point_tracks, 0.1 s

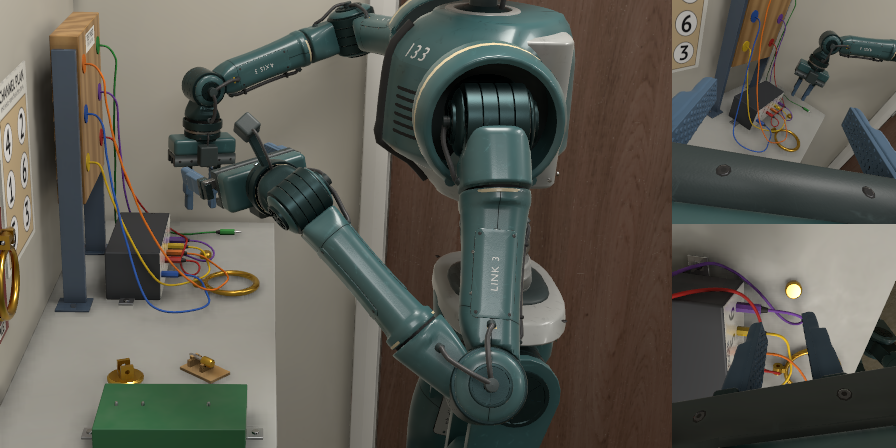R -243 -41 2007, -7 94 33, 92 -7 39, 32. L -139 -79 1481, -47 -25 85, 87 -29 39, 110. Base. Camera 763, 4 -94 -34
0: (201.2, 135.5, 1.967)
1: (185.5, 201.2, 1.997)
2: (213.4, 199.3, 2.017)
10: (267.6, 183.0, 1.379)
11: (273.7, 149.7, 1.506)
12: (184.3, 176.5, 1.455)
base: (0.000, 0.000, 0.000)

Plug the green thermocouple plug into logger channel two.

0: (210.7, 132.5, 2.010)
1: (194.8, 194.9, 2.050)
2: (223.0, 196.9, 2.050)
10: (267.6, 183.0, 1.379)
11: (273.7, 149.8, 1.506)
12: (184.4, 176.6, 1.455)
